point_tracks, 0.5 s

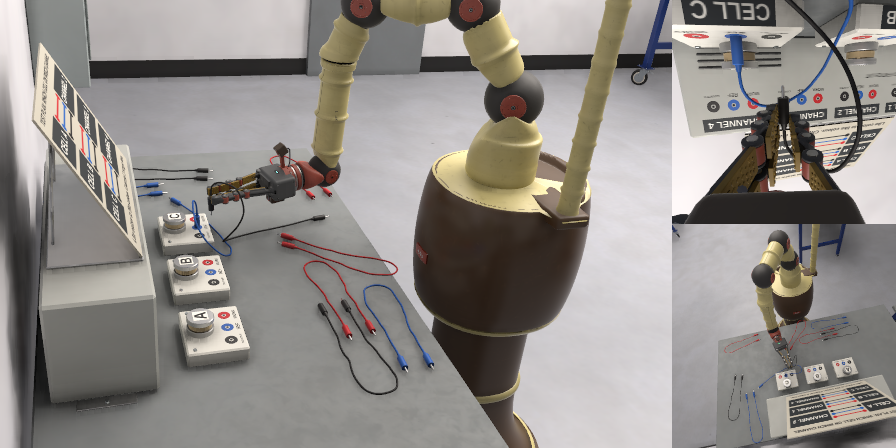R -269 -61 1722, -86 25 -44, 51 45 -73, 11. Base. Camera 1736, 8 -88 -48
0: (264.3, 183.8, 1.775)
1: (213.8, 192.9, 1.734)
2: (219.2, 198.9, 1.711)
base: (0.000, 0.000, 0.000)

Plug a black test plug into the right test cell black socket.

0: (253.7, 199.7, 1.791)
1: (204.2, 210.2, 1.746)
2: (207.5, 214.1, 1.731)
